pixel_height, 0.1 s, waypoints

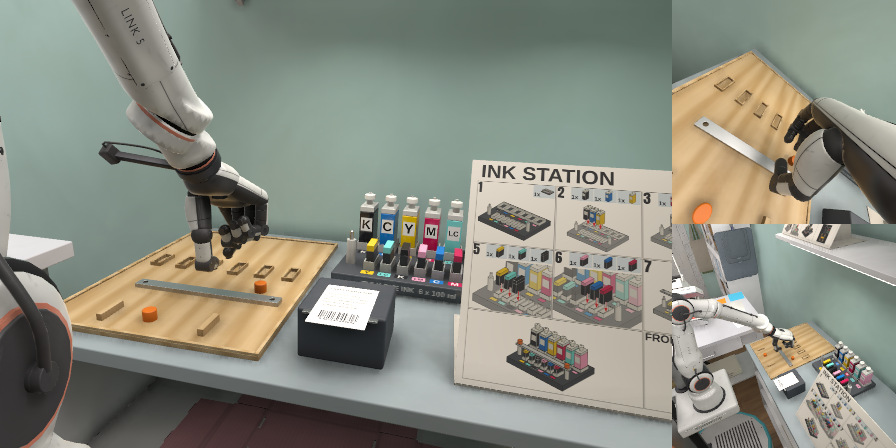R -189 285 707, 4 100 -1, 23 0 97, 19, tips 24 38 155, 24 95 156, 9 62 105, -14 57 94, -30 56 85. Base. Camera 347, 1 28 96, 100 -2 0

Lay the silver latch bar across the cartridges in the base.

R209271048498502495499t500500500i500500500m500500500r500500500l500500499 B500500500
